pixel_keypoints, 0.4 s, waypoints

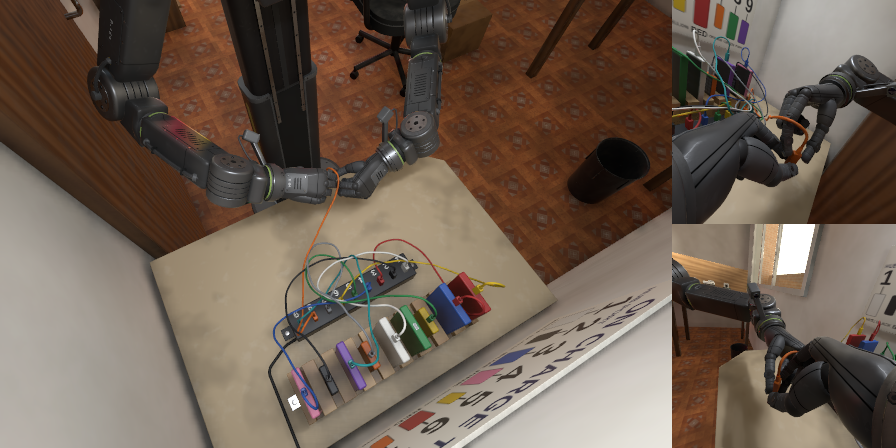R -23 -91 718, 33 -10 94, 94 10 -32, 10, tips 13 23 104, 13 55 105, 5 36 62, -8 34 55, -18 33 49. L -13 -86 732, -89 6 45, 17 -88 44, 0, tips 13 -30 105, 14 -45 106, 5 -38 54, -8 -35 49, -18 -35 44. Base. Camera 759, 1 -43 -90

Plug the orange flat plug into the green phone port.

R468397496480428499496429498t499500500i499503500m500500500r500500500l500500500 L548426500494428502492444498t501491498i501509497m500500500r500500500l500500500 B500500500
